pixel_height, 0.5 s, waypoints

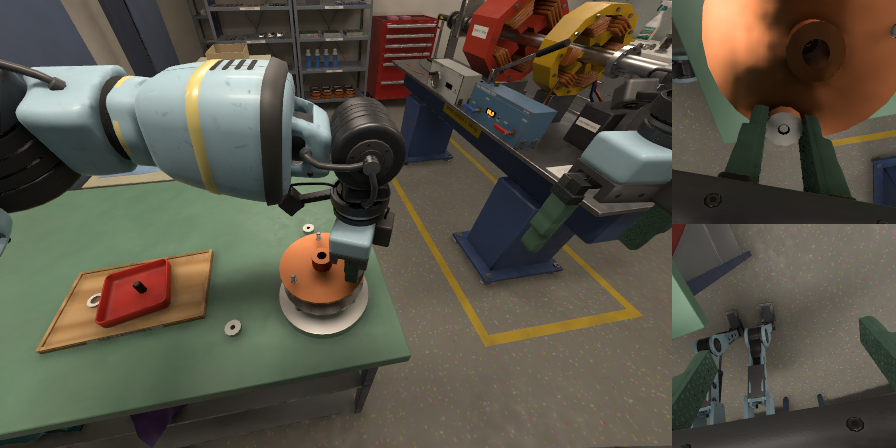R 292 219 197, 0 100 -1, 100 0 3, 110. L 29 327 235, 0 100 0, 26 0 97, 25. Base. Camera 451, 0 70 71, 100 0 0

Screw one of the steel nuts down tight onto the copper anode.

R584237231501500500500 L353266123500583500475 B500500500
